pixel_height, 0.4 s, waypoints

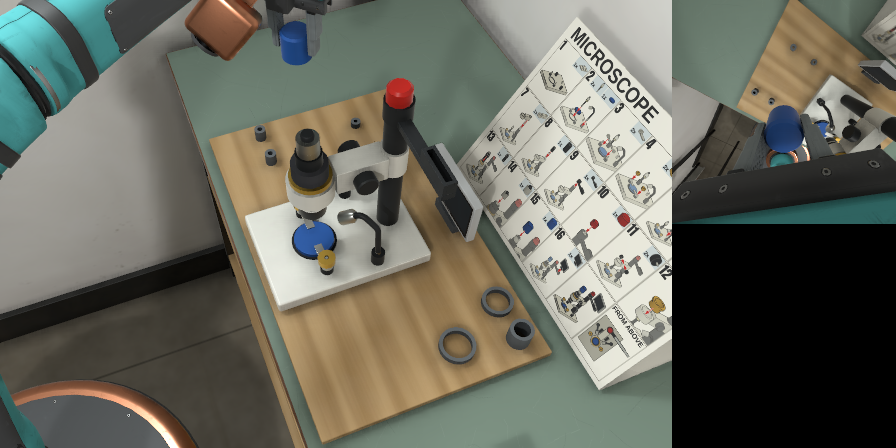R -60 604 733, 0 100 0, 92 0 -40, 43. Camera 864, -1 82 57, 100 1 0

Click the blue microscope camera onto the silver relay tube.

R299080305500511499490
